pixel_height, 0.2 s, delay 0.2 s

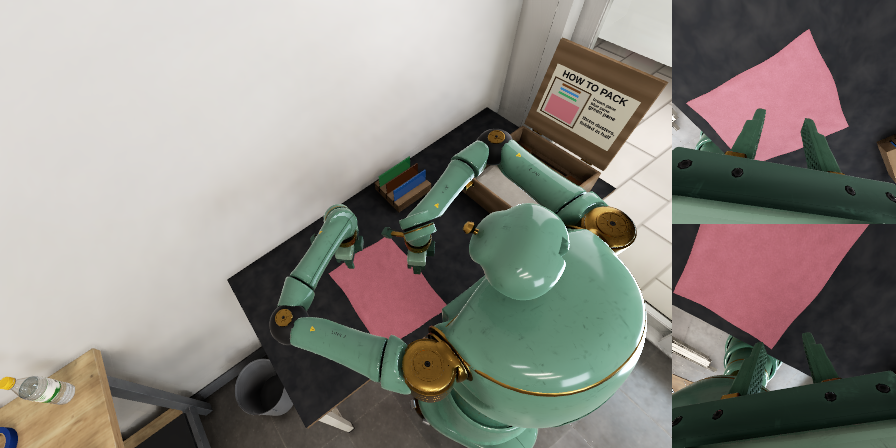R 55 1008 489, 0 100 0, 18 0 98, 43. L -139 1008 524, 0 100 -1, 18 1 98, 43. Base. Camera 1203, -16 83 54, 98 19 0

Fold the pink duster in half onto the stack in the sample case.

R417261193500497500500 L351258193500497500500
